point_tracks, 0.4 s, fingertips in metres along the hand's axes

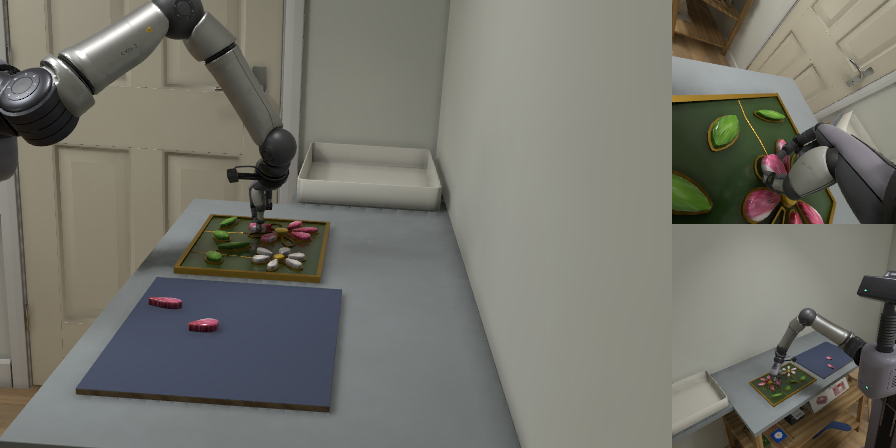R -157 -3 1603, -6 95 30, -29 -30 91, 12, tips 14 22 104, 13 55 105, 6 38 53, -8 36 47. Base. Camera 520, 5 -95 -30
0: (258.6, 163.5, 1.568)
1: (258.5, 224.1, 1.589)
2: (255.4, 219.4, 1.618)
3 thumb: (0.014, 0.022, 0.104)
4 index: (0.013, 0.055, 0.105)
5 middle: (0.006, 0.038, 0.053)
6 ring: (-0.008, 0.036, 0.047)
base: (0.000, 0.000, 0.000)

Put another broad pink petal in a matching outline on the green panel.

0: (258.9, 167.1, 1.571)
1: (258.3, 226.6, 1.597)
2: (256.4, 223.6, 1.616)
3 thumb: (0.015, 0.033, 0.101)
4 index: (0.015, 0.045, 0.102)
base: (0.000, 0.000, 0.001)
